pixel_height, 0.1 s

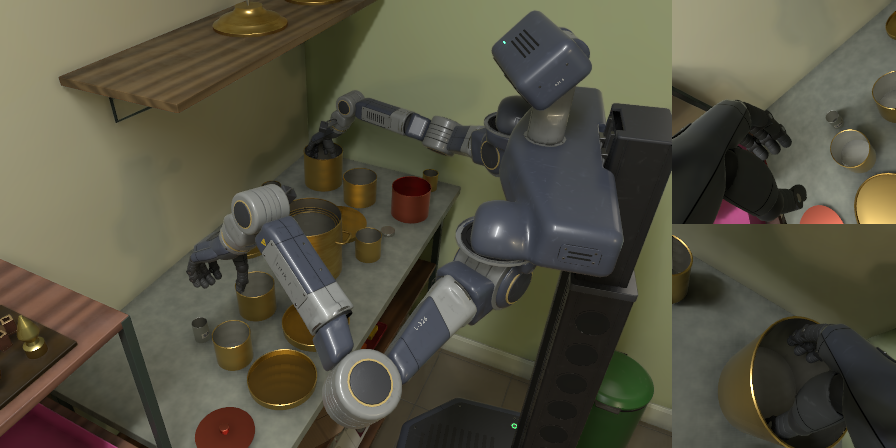R -47 888 1576, 8 99 -7, -79 11 61, 87, tips 12 10 127, 22 113 120, 4 112 127, -14 109 121, -28 76 109. L -209 681 775, 0 100 0, 85 0 -53, 43, tips 15 -18 124, 21 -75 125, 4 -76 125, -12 -76 122, -28 -78 110. Base. Camera 970, -1 58 81, 100 1 0

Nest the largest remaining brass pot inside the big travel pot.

R324161083500500500509t506461488i503512493m499513495r495514493l500500500 L226280289500500500501t500500500i500500500m500500500r500500500l500500500 B500500500
